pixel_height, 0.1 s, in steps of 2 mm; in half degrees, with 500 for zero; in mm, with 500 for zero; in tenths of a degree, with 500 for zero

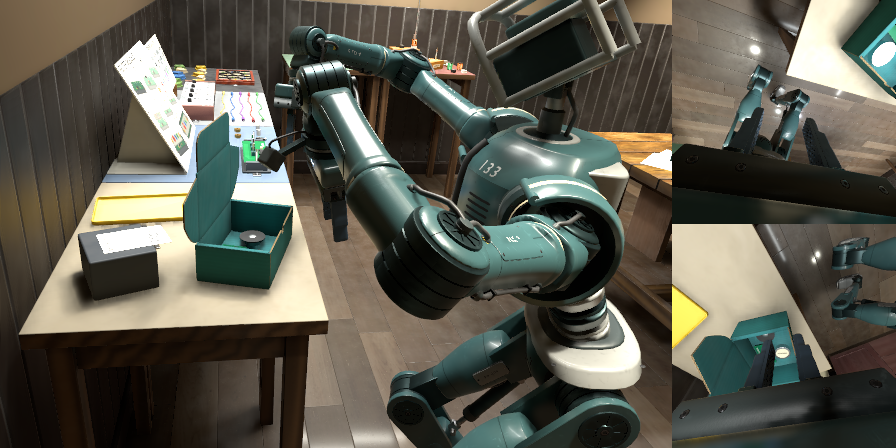R -54 347 1119, -4 98 -21, 99 2 -12, 25. L 23 345 746, 14 98 17, -26 -13 96, 51. Base. Camera 1360, 3 42 91, 100 -7 0

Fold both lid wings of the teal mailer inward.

R273135514497501501500 L316221506506483492475
